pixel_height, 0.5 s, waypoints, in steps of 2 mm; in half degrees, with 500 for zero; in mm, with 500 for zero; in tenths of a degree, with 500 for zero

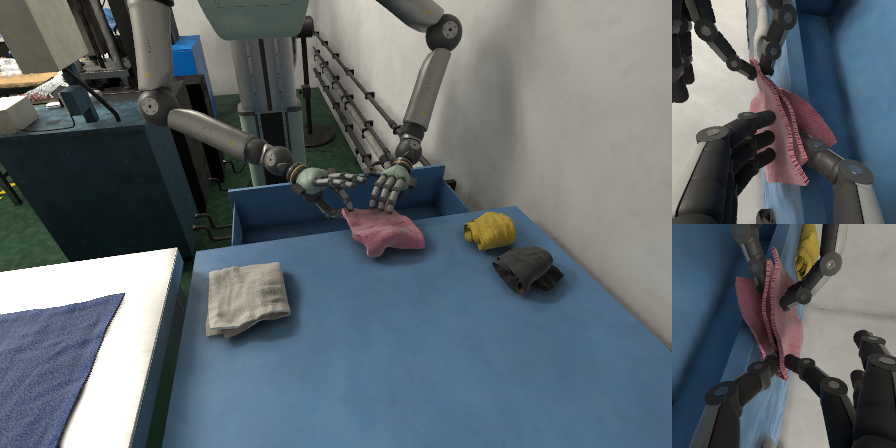R 15 490 679, 75 24 -61, 29 -96 -3, 2, tips 0 -13 146, 23 78 145, 0 6 149, -23 80 145. L 107 516 703, -41 24 -88, 10 97 22, 19, tips 0 20 145, 23 -18 147, 0 -17 147, -23 -15 147. Base. Camera 1378, -1 62 78, 100 2 0

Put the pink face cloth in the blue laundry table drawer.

R345208444500500500498t500516493i500500500m500478489r500500500 L382209431500500500481t500491500i500510500m500510500r500511500 B500500500
